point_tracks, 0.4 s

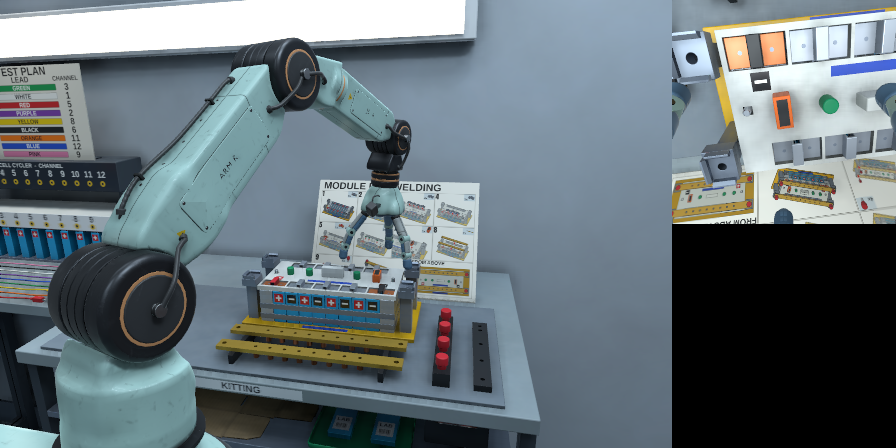R 95 63 1063, -5 97 24, -64 -22 74, 142, tips 0 -81 147, 69 40 147, -70 40 147. Base. Camera 526, -3 -96 -28
0: (382.7, 198.1, 1.034)
1: (406.3, 262.2, 1.003)
2: (353.9, 242.7, 1.123)
3: (0.000, -0.081, 0.147)
4: (0.069, 0.040, 0.147)
5: (-0.070, 0.040, 0.147)
base: (0.000, 0.000, 0.000)

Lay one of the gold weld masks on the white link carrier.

0: (380.7, 195.2, 1.029)
1: (400.9, 258.3, 1.005)
2: (355.7, 241.3, 1.112)
3: (0.000, -0.068, 0.146)
4: (0.059, 0.034, 0.146)
5: (-0.060, 0.035, 0.146)
